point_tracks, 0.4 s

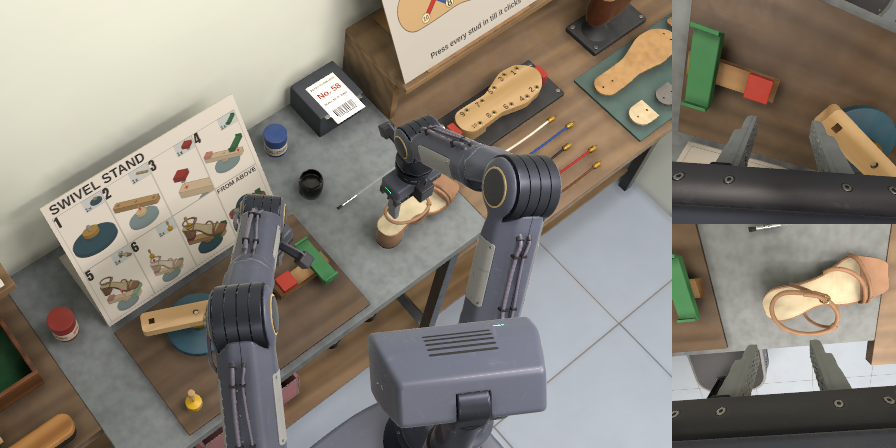R 135 -40 1862, -4 48 88, 78 -53 32, 52. L -134 92 1850, -4 48 88, -60 69 -41, 54. Base. Camera 2590, 4 -48 -88
0: (412.0, 169.5, 1.757)
1: (390.9, 212.1, 1.851)
2: (419.3, 192.5, 1.874)
10: (263.3, 241.9, 1.745)
11: (252.7, 284.9, 1.835)
12: (277.0, 257.6, 1.865)
base: (0.000, 0.000, 0.000)

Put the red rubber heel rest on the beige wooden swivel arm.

0: (411.9, 169.5, 1.757)
1: (390.9, 212.1, 1.851)
2: (419.2, 192.4, 1.874)
10: (284.4, 232.6, 1.753)
11: (269.4, 272.6, 1.846)
12: (299.9, 251.5, 1.870)
